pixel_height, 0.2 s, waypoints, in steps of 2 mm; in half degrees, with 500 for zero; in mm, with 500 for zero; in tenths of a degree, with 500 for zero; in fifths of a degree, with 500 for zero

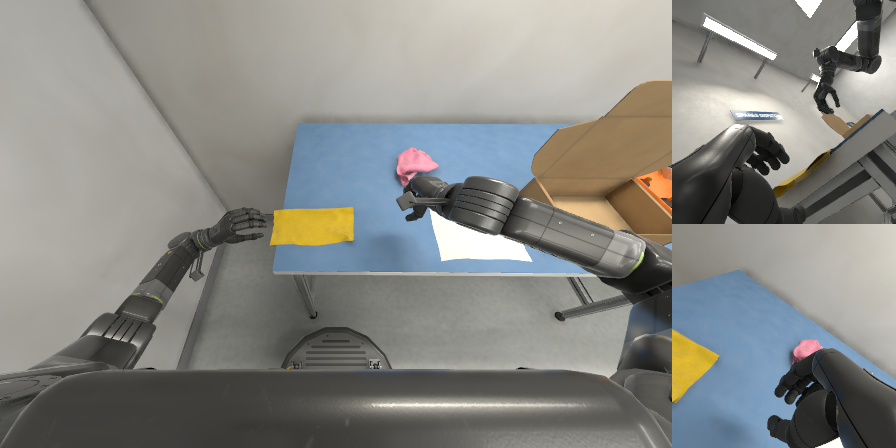R 176 435 328, -10 99 12, -1 -12 99, 21, tips 15 29 124, 21 65 125, 4 65 125, -13 65 122, -28 67 109. L -226 572 357, 87 39 30, -40 92 -5, 50, tips 15 -14 124, 21 -79 125, 4 -79 125, -13 -80 122, -27 -81 110. Base. Head 0 54. Camera 1373, 0 83 55, 100 0 0

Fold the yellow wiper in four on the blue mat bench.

R411208471498500499501t500499500i500500500m500500500r500500500l500500500 L263229397502507496500i500500500m500500500r500500500l500500500 B500500500 E500499
